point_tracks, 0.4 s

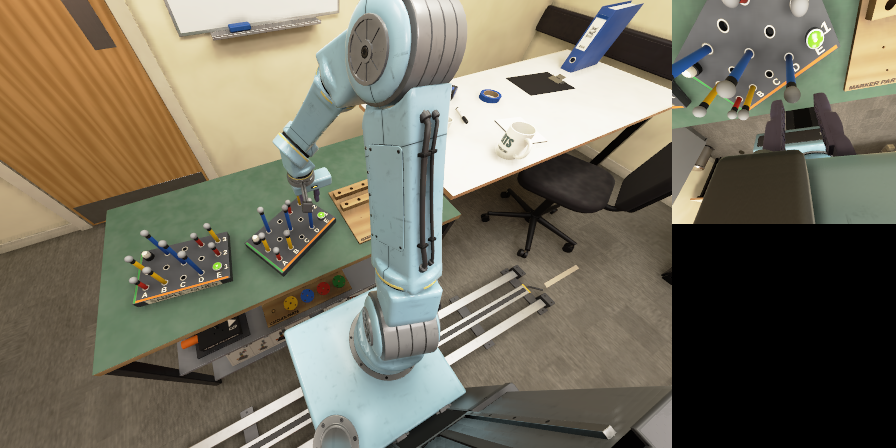R -89 -65 701, 0 57 82, 90 -36 25, 30. Camera 698, 0 -58 -81
0: (298.9, 168.9, 0.602)
1: (295.9, 203.4, 0.695)
2: (312.1, 197.6, 0.707)

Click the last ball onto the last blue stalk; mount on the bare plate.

0: (299.9, 150.0, 0.534)
1: (288.6, 193.7, 0.621)
2: (321.6, 182.4, 0.644)
